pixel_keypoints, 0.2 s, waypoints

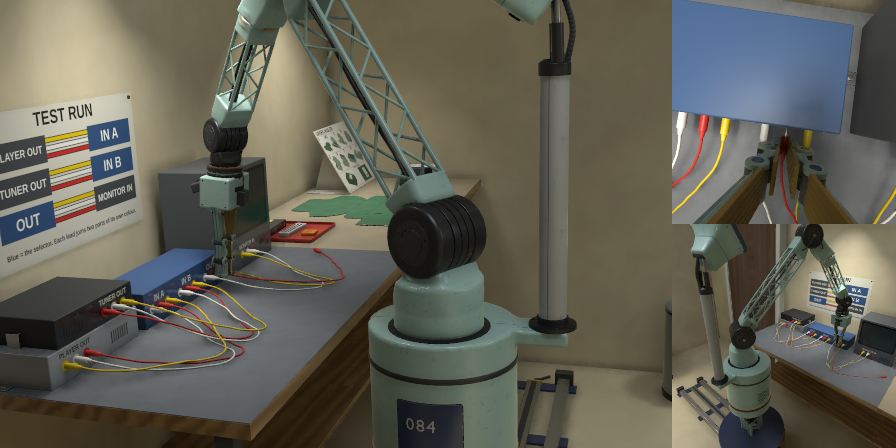R -286 109 2134, -5 97 25, 32 -23 92, 10. Base. Camera 1434, -5 -97 -23

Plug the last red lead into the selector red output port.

R384494502382564504385561500 B500500500
